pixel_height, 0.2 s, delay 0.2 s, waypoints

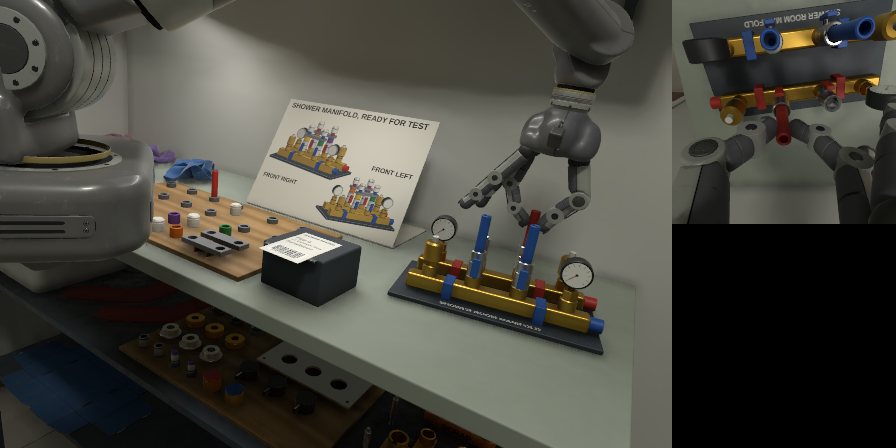R 352 178 735, -4 100 3, -84 -6 54, 9, tips 0 -18 175, 30 108 171, 0 14 177, -30 97 176. Camera 330, 3 30 95, 99 -12 0

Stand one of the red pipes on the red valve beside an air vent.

R532218148499501499491t500510496i500500500m500485494r500500500
